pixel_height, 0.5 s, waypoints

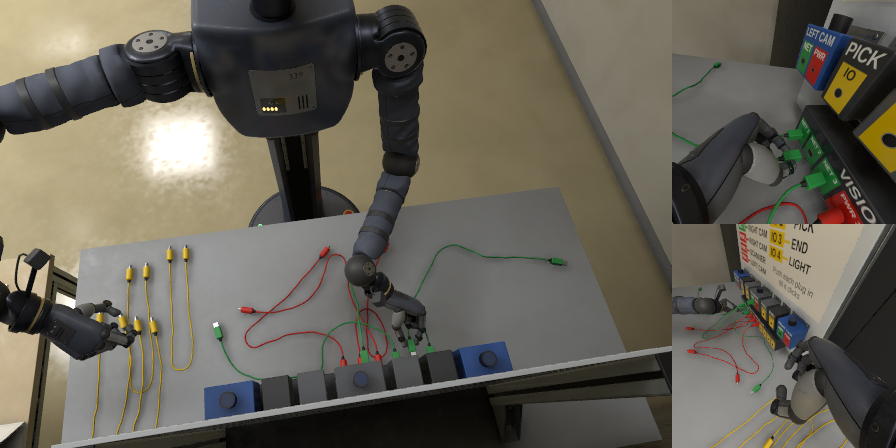R -390 813 163, 32 88 34, 73 0 -68, 14, tips 17 26 106, 18 68 107, 6 43 74, -10 40 66, -22 40 59. L 188 1051 163, 11 66 -74, -99 -2 -16, 5, tips 16 -32 124, 16 -58 126, 7 -45 63, -10 -42 56, -22 -42 51. Base. Camera 1108, 1 91 41, 100 -1 0

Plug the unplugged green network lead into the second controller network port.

R126320294500501500501t500500500i499501500m500500500r500500500l500500500 L411343056502503498496t501492498i501508498m500500501r500500500l501501501 B500500500
